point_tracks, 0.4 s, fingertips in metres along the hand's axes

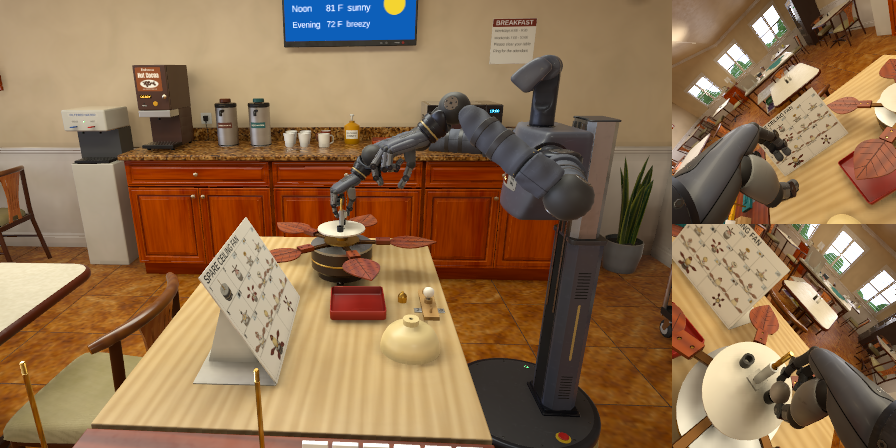R 21 -37 1594, -3 95 31, -96 6 -28, 14, tips 8 26 125, 21 65 126, 6 45 69, -10 42 62, -22 41 56. L 134 -104 1133, -17 93 32, 98 18 -2, 35, tips 14 -22 125, 24 -72 125, 6 -72 125, -10 -40 66, -21 -39 59. Base. Camera 1437, -1 -95 -32
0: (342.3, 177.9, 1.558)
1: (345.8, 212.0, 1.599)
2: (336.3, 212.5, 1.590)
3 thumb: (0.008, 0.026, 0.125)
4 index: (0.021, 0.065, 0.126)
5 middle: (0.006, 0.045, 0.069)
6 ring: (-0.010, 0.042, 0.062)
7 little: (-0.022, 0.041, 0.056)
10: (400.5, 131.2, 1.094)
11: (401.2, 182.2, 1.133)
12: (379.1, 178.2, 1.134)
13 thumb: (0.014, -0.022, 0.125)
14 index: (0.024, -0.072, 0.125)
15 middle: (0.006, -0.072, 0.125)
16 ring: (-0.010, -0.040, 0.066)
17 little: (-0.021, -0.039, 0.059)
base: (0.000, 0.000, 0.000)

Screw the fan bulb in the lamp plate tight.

0: (342.4, 177.8, 1.557)
1: (346.2, 211.9, 1.599)
2: (336.1, 212.5, 1.589)
3 thumb: (0.017, 0.024, 0.125)
4 index: (0.014, 0.069, 0.126)
7 little: (-0.021, 0.041, 0.056)
10: (400.6, 131.2, 1.094)
11: (401.2, 182.3, 1.132)
12: (379.2, 178.3, 1.133)
13 thumb: (0.015, -0.022, 0.125)
16 ring: (-0.010, -0.041, 0.066)
